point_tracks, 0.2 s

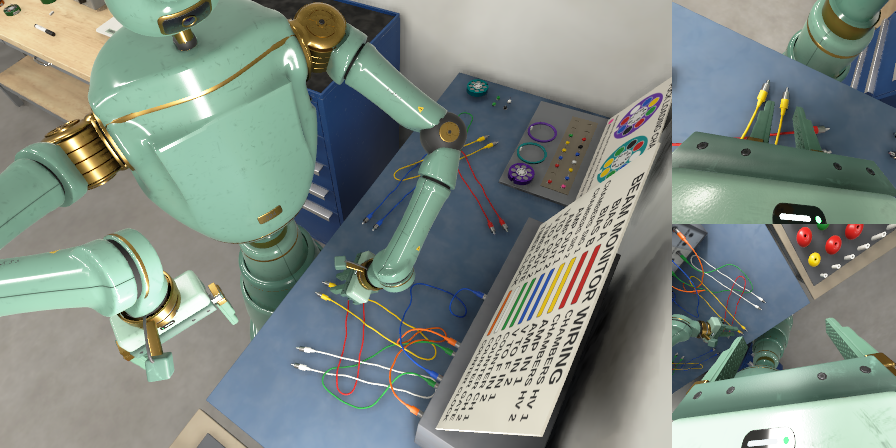R -205 165 630, 11 56 82, -83 51 -23, 110. L 7 145 1067, -54 25 81, 37 -79 49, 28. Base. Camera 993, -11 -56 -82
0: (154.9, 304.4, 0.531)
1: (232.5, 312.8, 0.645)
2: (150.7, 364.5, 0.615)
10: (367.3, 274.9, 0.970)
11: (341.4, 274.1, 1.079)
12: (334.3, 290.9, 1.055)
base: (0.000, 0.000, 0.000)

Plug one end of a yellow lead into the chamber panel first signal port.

0: (154.8, 304.5, 0.531)
1: (232.4, 312.9, 0.645)
2: (150.6, 364.6, 0.615)
10: (364.9, 274.4, 0.973)
11: (339.8, 273.8, 1.082)
12: (332.6, 290.6, 1.059)
